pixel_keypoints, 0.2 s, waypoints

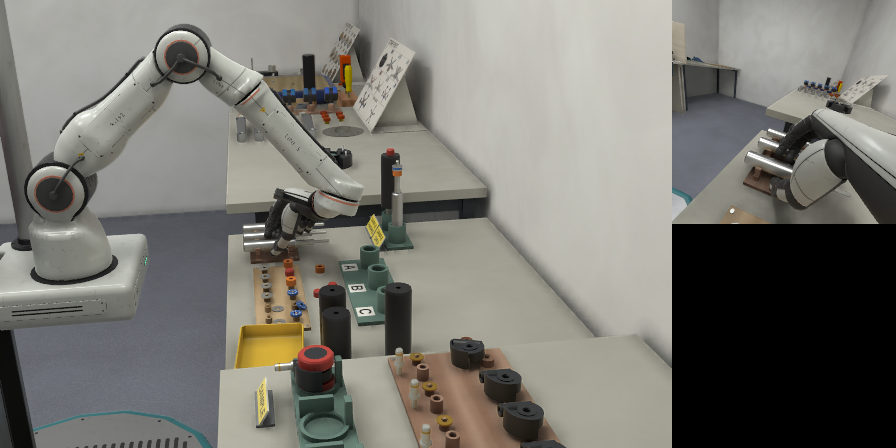R -143 40 1785, -45 73 51, -13 -62 77, 38, tips 21 37 176, 33 96 178, 9 96 177, -14 57 94, -30 56 85. Base. Camera 701, -3 -94 -35

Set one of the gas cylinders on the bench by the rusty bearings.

R460467500439534502438514498t500507500i500492500m500493500l501500499 B500500500
